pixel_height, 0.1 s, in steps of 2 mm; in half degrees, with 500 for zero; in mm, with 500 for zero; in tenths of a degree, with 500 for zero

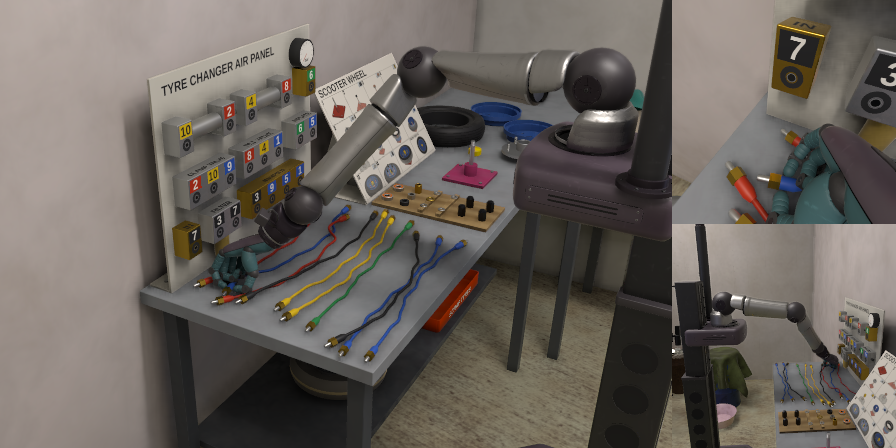R -212 817 1322, -21 88 -42, -89 0 45, 7, tips 18 31 107, 18 62 108, 6 43 74, -10 40 66, -21 39 60. Base. Camera 1616, 0 45 89, 100 -1 0

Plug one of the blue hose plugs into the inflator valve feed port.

R228292399500500500495t500503500i501495500m500500500r500500500l501500499 B500500500
